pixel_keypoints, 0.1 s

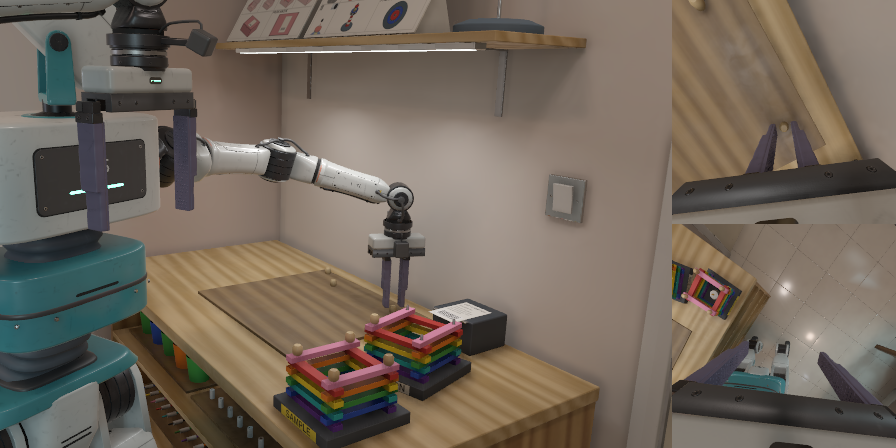R -229 -18 781, -3 97 23, -49 18 -85, 128. L 139 188 1578, -3 97 23, 98 -2 22, 27. Base. Camera 572, 3 -97 -23

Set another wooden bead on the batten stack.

R306326500 L559550502565619502547620502
